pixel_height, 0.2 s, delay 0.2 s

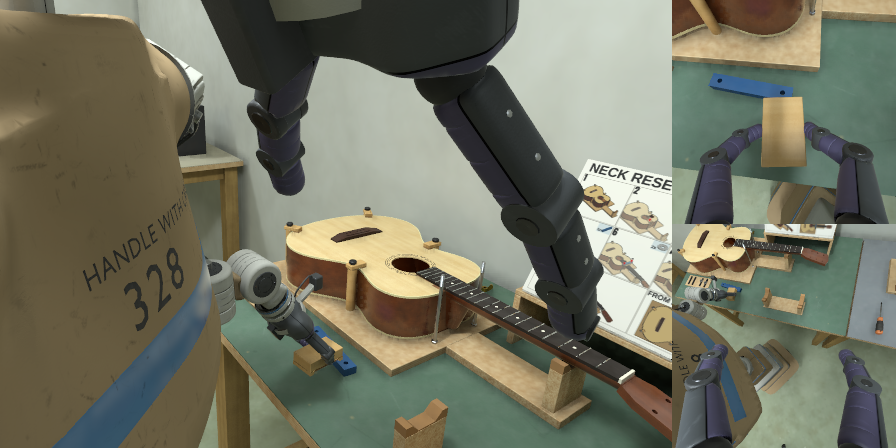R 33 77 204, 27 83 49, 75 13 -65, 126, tips 0 -74 146, 0 74 147. L -12 533 770, 42 82 40, 69 0 -73, 42, tips 0 29 146, 0 -29 146. Base. Camera 612, 1 35 94, 100 -4 0

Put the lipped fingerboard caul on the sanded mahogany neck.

R406227535 L348321121501503499486t500478493i500532488 B500500500
